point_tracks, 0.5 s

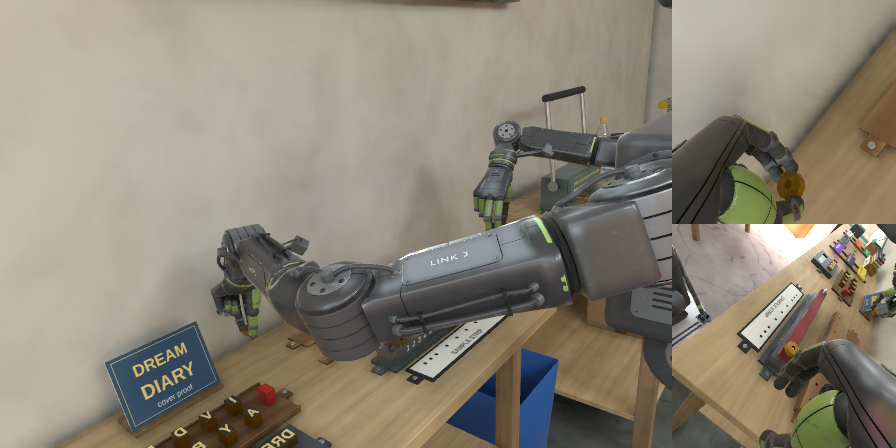R 391 5 1219, 8 95 29, -58 29 -76, 40, tips 15 19 125, 23 74 125, 6 75 126, -10 40 66, -21 39 60. L -165 196 967, 8 95 29, 47 22 -85, 19, tips 15 -29 124, 24 -64 125, 6 -63 125, -9 -40 60, -21 -39 54. Base. Camera 538, -8 -95 -29
0: (498.5, 175.8, 1.184)
1: (502.1, 221.3, 1.242)
2: (493.7, 228.6, 1.196)
3: (0.015, 0.019, 0.125)
4: (0.023, 0.074, 0.125)
5: (0.006, 0.075, 0.126)
6: (-0.010, 0.040, 0.066)
7: (-0.021, 0.039, 0.060)
10: (239.9, 267.3, 0.932)
11: (251.5, 330.1, 0.951)
12: (244.8, 321.9, 0.984)
13: (0.015, -0.029, 0.124)
14: (0.024, -0.064, 0.125)
15: (0.006, -0.063, 0.125)
16: (-0.009, -0.040, 0.060)
17: (-0.021, -0.039, 0.054)
base: (0.000, 0.000, 0.000)

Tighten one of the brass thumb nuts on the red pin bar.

0: (484.7, 185.9, 1.141)
1: (489.0, 232.6, 1.199)
2: (479.9, 240.5, 1.153)
3: (0.015, 0.019, 0.124)
5: (0.006, 0.074, 0.125)
10: (294.3, 255.3, 0.915)
11: (303.6, 318.1, 0.939)
12: (299.0, 313.1, 0.960)
13: (0.017, -0.044, 0.119)
14: (0.023, -0.055, 0.123)
15: (0.006, -0.056, 0.123)
16: (-0.010, -0.041, 0.057)
17: (-0.021, -0.040, 0.053)
